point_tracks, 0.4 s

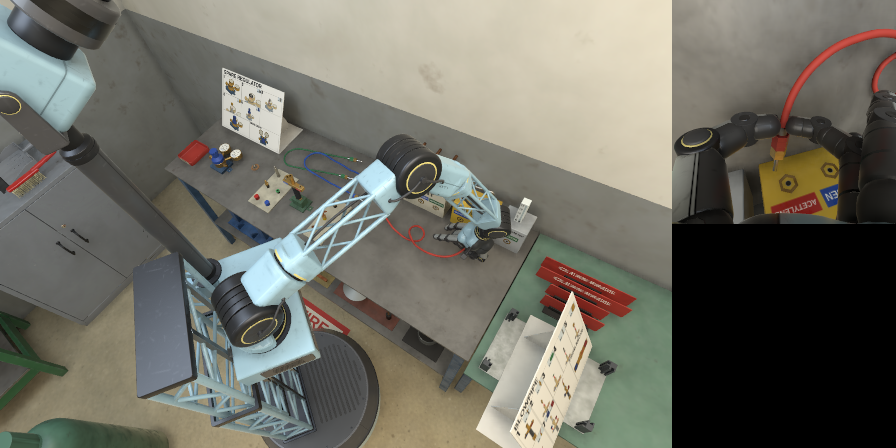R 475 94 1413, -5 36 93, -73 -65 21, 4, tips 0 -16 157, 30 105 172, 0 11 159, -30 94 177. Base. Camera 1344, -15 -53 -84
0: (475.1, 237.6, 1.302)
1: (464.9, 250.3, 1.411)
2: (459.8, 246.1, 1.416)
3: (0.000, -0.016, 0.157)
4: (0.030, 0.105, 0.172)
5: (0.000, 0.011, 0.159)
6: (-0.030, 0.094, 0.177)
base: (0.000, 0.000, 0.000)

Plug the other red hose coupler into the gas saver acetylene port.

0: (478.1, 234.0, 1.306)
1: (467.0, 247.0, 1.414)
2: (462.4, 243.9, 1.418)
3: (0.000, 0.005, 0.143)
4: (0.030, 0.107, 0.170)
5: (0.000, -0.021, 0.136)
6: (-0.030, 0.093, 0.177)
